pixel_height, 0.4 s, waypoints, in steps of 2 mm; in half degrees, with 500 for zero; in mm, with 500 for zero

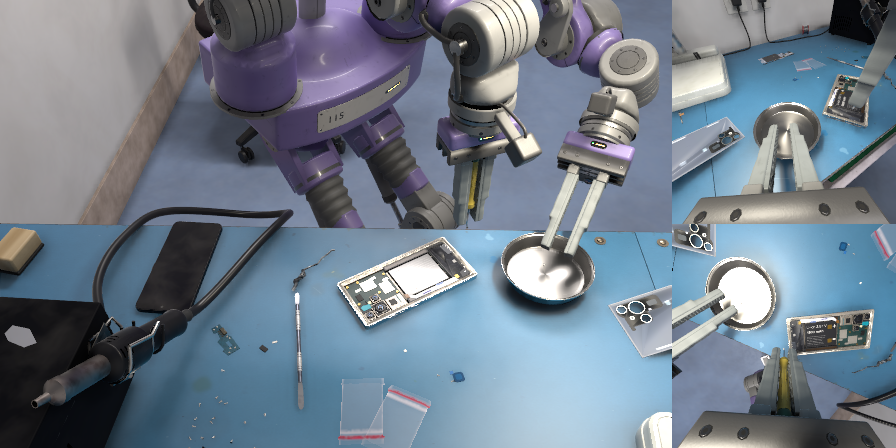R 127 527 546, 0 100 0, -96 0 -27, 11. L 236 558 515, -46 51 -73, -84 0 54, 16. Camera 1365, -5 70 71, 100 7 0

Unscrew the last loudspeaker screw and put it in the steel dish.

R522224420500558500489 L555256395499500501500
